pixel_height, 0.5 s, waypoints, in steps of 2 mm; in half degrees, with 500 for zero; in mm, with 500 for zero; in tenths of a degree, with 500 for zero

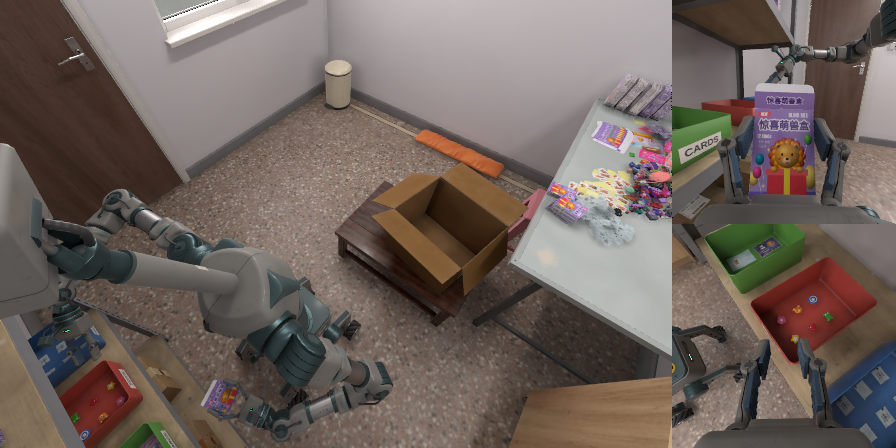R -778 940 136, 20 72 -67, -96 -1 -29, 36. L -369 1006 38, -90 -27 35, 37 -1 93, 71. Base. Camera 1682, -1 83 56, 100 1 0

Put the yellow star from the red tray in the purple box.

R086373352553481525500 L218394338500500500495 B500500500
